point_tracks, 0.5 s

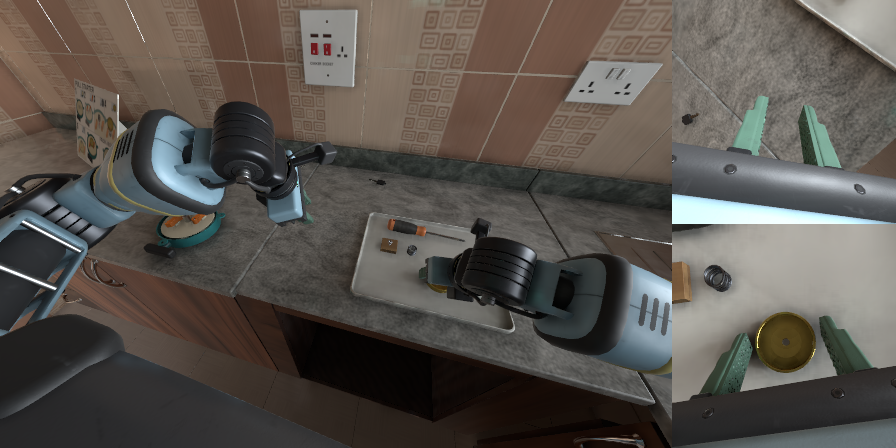R 233 116 496, 9 26 96, 98 12 -13, 68. L -61 -28 457, 22 31 93, 16 93 -34, 32. Base. Head 17 43. Camera 444, 0 -73 -68
0: (465.3, 272.7, 0.381)
1: (419.4, 272.5, 0.502)
2: (461.0, 278.4, 0.490)
10: (278.0, 180.8, 0.346)
11: (306.4, 220.8, 0.448)
12: (303.5, 197.8, 0.466)
base: (0.000, 0.000, 0.000)
head: (0.302, 0.749)

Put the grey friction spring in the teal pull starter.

0: (465.1, 272.9, 0.381)
1: (430.5, 274.2, 0.498)
2: (449.3, 276.8, 0.493)
10: (277.9, 180.8, 0.346)
11: (306.3, 220.8, 0.448)
12: (303.5, 197.8, 0.466)
head: (0.304, 0.751)
